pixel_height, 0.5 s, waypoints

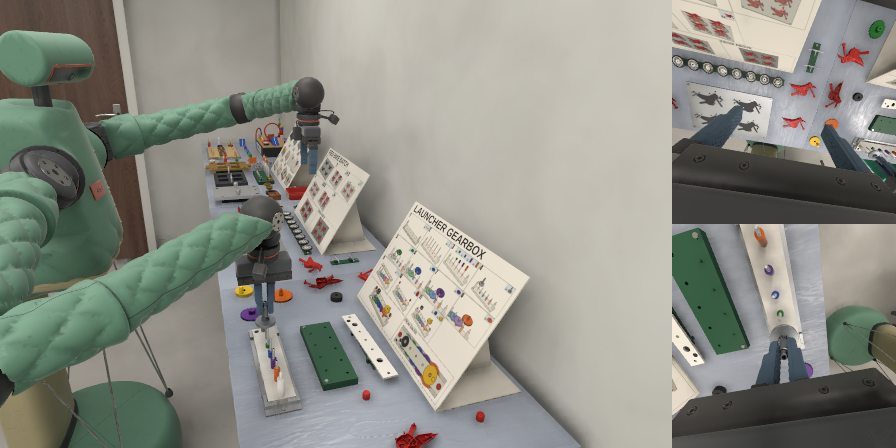R -138 514 795, 0 100 0, -95 0 -31, 11. L -74 313 1264, 0 100 0, 28 0 -96, 110. Base. Camera 613, 1 37 93, 100 -3 0

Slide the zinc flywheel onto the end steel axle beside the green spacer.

R264314079500500501489 L307164300500500500500 B500500500
